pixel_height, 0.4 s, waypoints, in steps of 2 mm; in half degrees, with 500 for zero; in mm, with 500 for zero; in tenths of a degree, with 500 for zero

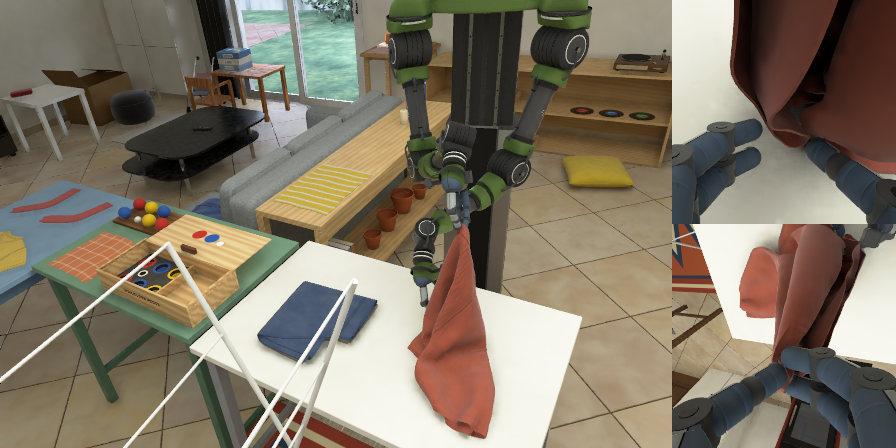R 250 701 1100, 5 88 -47, 51 38 77, 0, tips 0 -6 141, 12 7 144, -12 7 145. L 220 1022 1147, 34 79 -51, -74 -11 -66, 32, tips 0 25 146, 12 -24 147, -12 -24 147. Base. Camera 1852, -5 52 85, 100 9 0

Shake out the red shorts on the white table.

R458223576500500500500t500520488i500483492m500483490 L438308414496500493514t500507500i500493500m500493500
